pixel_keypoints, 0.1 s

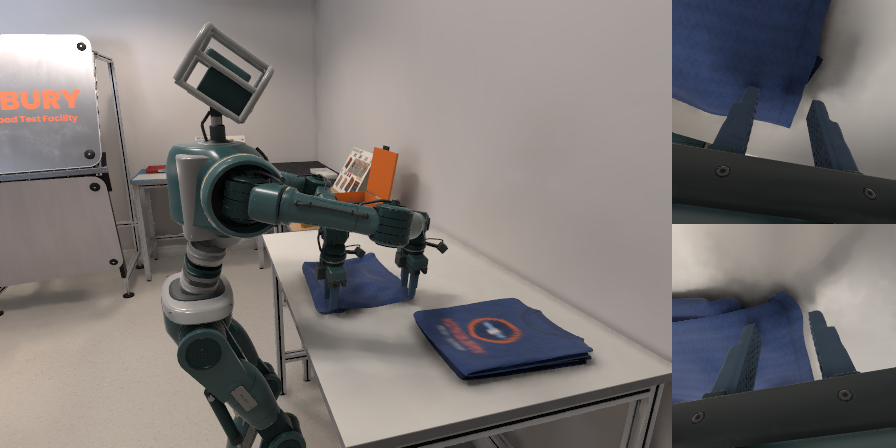R 211 185 1260, -5 91 41, 28 40 -87, 43. L -15 212 1199, -6 91 40, 28 40 -87, 43. Base. Camera 581, -1 -96 -28

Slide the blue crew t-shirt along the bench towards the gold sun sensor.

R575543503566589503575606503 L495560502497625503491606502
